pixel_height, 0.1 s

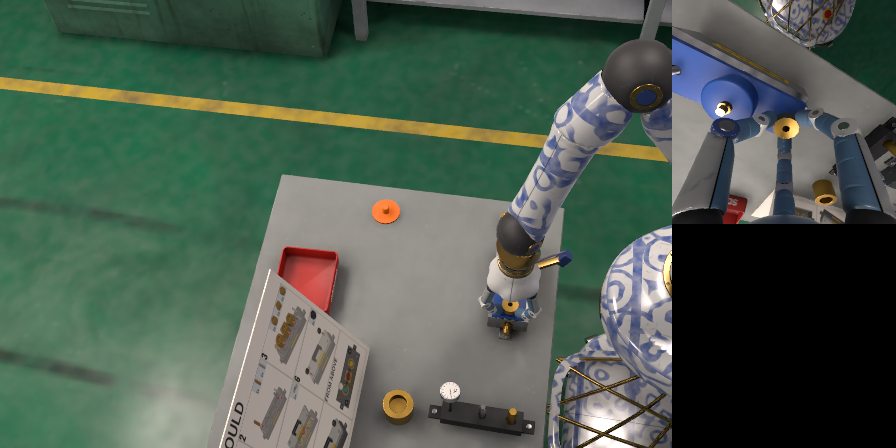R 182 1486 727, 1 100 1, -24 1 -97, 24, tips 0 -18 146, 19 12 146, -17 10 146. Base. Camera 1558, -7 85 52, 100 9 0

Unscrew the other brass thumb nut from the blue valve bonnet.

R508303070499448500485t499510495i489493495m510495496 B500500500
